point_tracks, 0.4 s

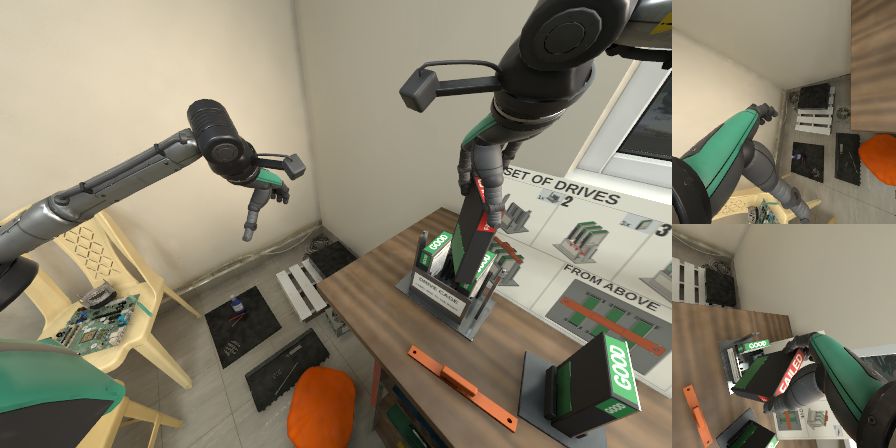R 212 -34 329, 26 84 48, 16 -53 84, 89, tips 15 -1 126, 21 96 125, 4 110 125, -13 108 122, -28 101 104. L -146 -10 480, -17 80 57, -24 53 -82, 96, tips 15 30 112, 21 -124 112, 4 -125 113, -12 -125 110, -29 -120 89. Base. Head 22 28. Camera 512, -6 -80 -60
0: (484.9, 111.8, 0.271)
1: (496.1, 218.8, 0.283)
2: (467.3, 185.5, 0.374)
3: (0.015, -0.001, 0.126)
4: (0.021, 0.096, 0.125)
5: (0.004, 0.110, 0.125)
6: (-0.013, 0.108, 0.122)
7: (-0.028, 0.101, 0.104)
10: (266.5, 164.9, 0.412)
11: (252.2, 233.5, 0.433)
12: (278.9, 205.7, 0.528)
13: (0.015, 0.030, 0.112)
14: (0.021, -0.124, 0.112)
15: (0.004, -0.125, 0.113)
16: (-0.012, -0.125, 0.110)
17: (-0.029, -0.120, 0.089)
base: (0.000, 0.000, 0.000)
head: (0.384, 0.489)

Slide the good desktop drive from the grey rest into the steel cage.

0: (484.7, 110.2, 0.270)
1: (493.3, 214.6, 0.289)
2: (468.7, 186.3, 0.367)
3: (0.010, 0.041, 0.124)
4: (0.020, 0.096, 0.125)
5: (0.006, 0.077, 0.125)
6: (-0.011, 0.087, 0.125)
10: (266.2, 165.0, 0.412)
11: (251.9, 233.6, 0.433)
12: (278.7, 205.7, 0.527)
13: (0.015, 0.031, 0.112)
base: (-0.012, -0.032, -0.050)
